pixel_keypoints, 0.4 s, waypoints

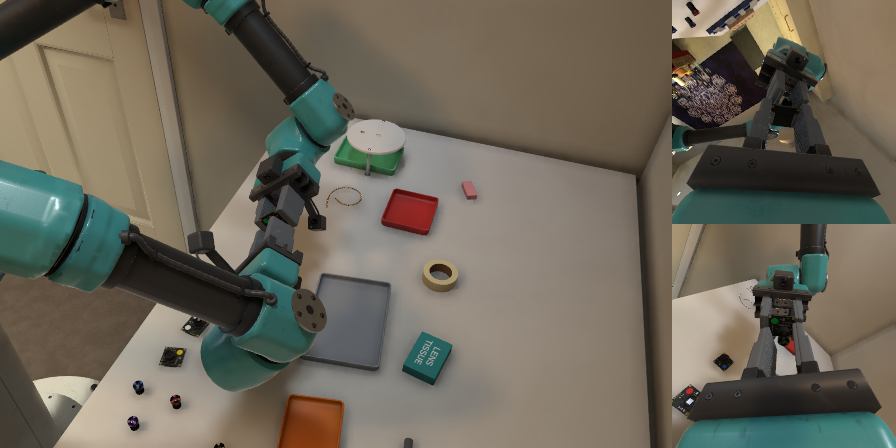R -86 17 846, 10 -67 73, 60 -55 -58, 24. L -84 -8 878, -10 67 -74, 79 -39 -47, 31. Camera 765, 3 -74 -67

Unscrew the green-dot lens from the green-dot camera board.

R421617501422517489453518513 L455417501442484506442499495
